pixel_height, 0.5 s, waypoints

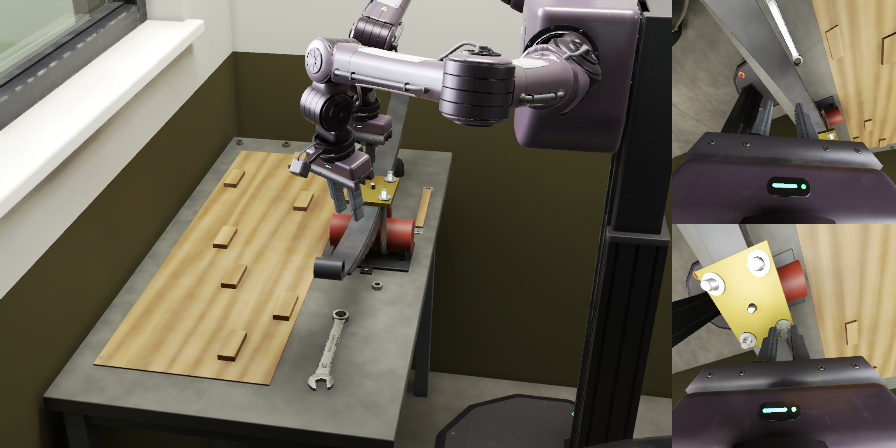R 50 815 1736, 0 100 1, -90 0 43, 18. L 17 734 1404, 17 97 17, -70 0 71, 32. Base. Camera 988, 0 48 88, 100 1 0

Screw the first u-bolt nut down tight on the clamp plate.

R360169174500634501494 L348208253 B500500500
